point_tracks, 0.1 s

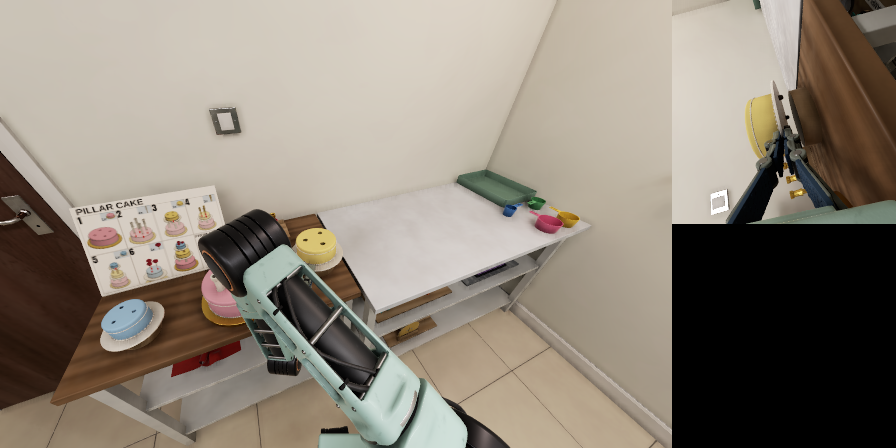R -84 159 754, 12 -55 83, -1 83 55, 3. Base. Camera 650, 0 -80 -60
0: (301.5, 300.1, 0.654)
1: (309.9, 267.9, 0.747)
2: (310.2, 272.8, 0.760)
base: (0.000, 0.000, 0.000)

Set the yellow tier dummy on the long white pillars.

0: (302.7, 292.4, 0.632)
1: (308.3, 258.8, 0.722)
2: (308.8, 263.1, 0.734)
